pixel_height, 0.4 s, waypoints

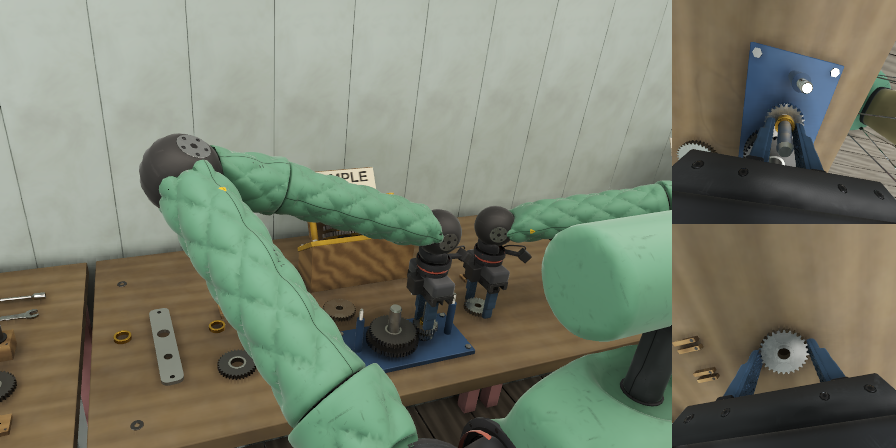R 378 754 1061, 0 100 0, 33 0 -94, 62. L 225 705 931, 0 100 0, 33 0 -94, 26. Base. Camera 768, 3 47 88, 100 -6 0

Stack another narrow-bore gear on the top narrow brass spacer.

R478300024500500500489 L423315071500500500511 B500500500
